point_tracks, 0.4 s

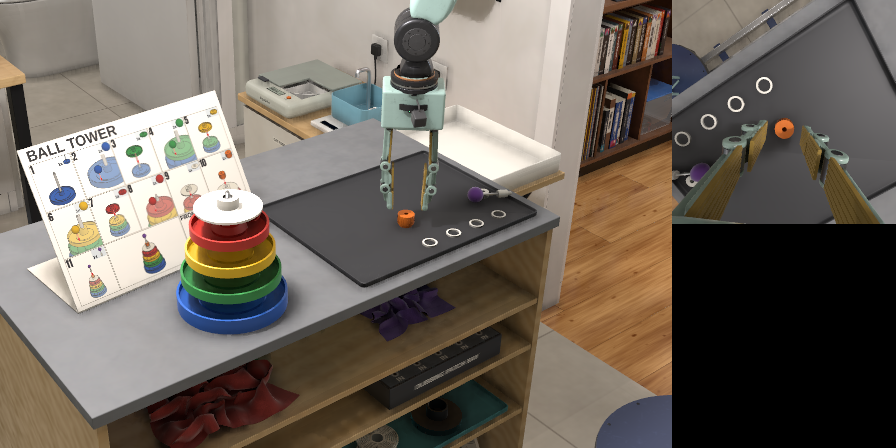R 144 -57 2007, -1 87 50, -100 -4 4, 56. Base. Camera 1888, 1 -86 -50
0: (409.7, 140.5, 1.947)
1: (425.5, 195.4, 2.006)
2: (387.8, 193.9, 2.009)
base: (0.000, 0.000, 0.000)

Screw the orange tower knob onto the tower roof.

0: (408.7, 151.1, 1.959)
1: (424.5, 205.3, 2.017)
2: (387.0, 203.8, 2.020)
